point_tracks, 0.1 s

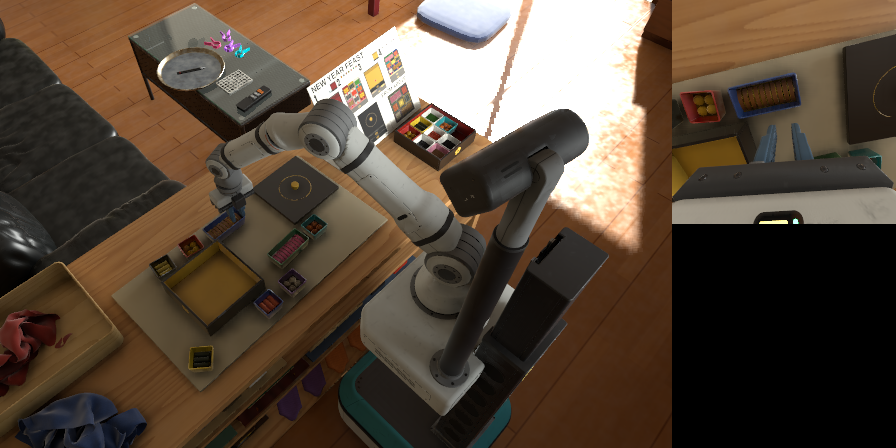R -280 -27 1510, 0 58 81, 77 -52 37, 21. Base. Camera 1308, 0 -59 -81
0: (229.3, 186.5, 1.413)
1: (230.0, 217.2, 1.503)
2: (242.1, 209.8, 1.518)
base: (0.000, 0.000, 0.000)

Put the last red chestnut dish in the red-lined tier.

0: (208.7, 194.7, 1.398)
1: (210.6, 225.2, 1.488)
2: (223.1, 217.8, 1.503)
